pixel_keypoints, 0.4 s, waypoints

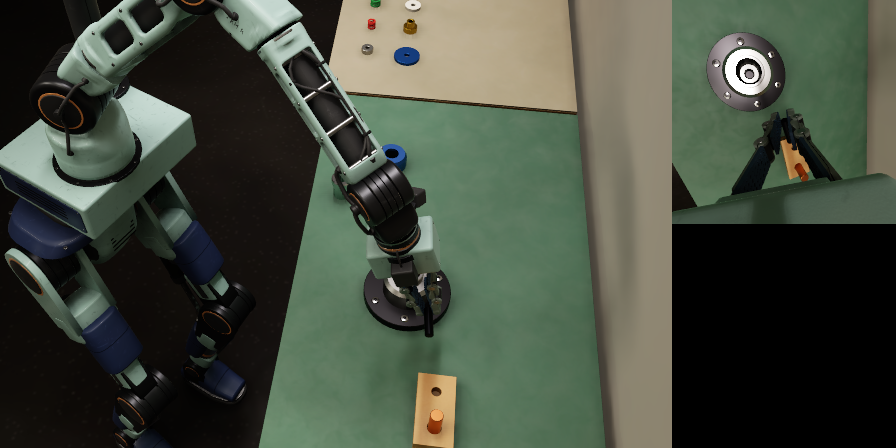R 141 123 1238, 30 58 76, 95 -14 -27, 12. Camera 1138, 0 -63 -77

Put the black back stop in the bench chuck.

R539530500579579491589581487
